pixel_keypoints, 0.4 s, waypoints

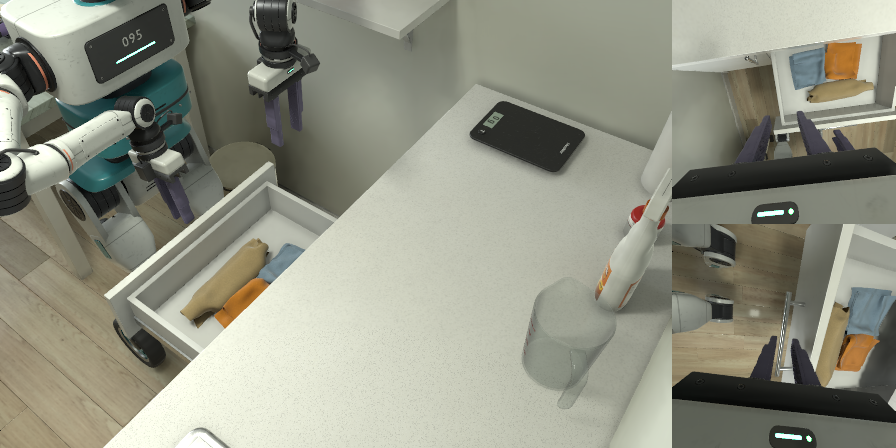R -339 -21 1355, 21 76 62, 76 27 -59, 27. L -99 -186 1235, 2 68 74, -60 60 -53, 48. Base. Camera 1837, -3 -68 -74

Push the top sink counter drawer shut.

R338449533351507531364515531 L445286500439374500461348500 B500500500
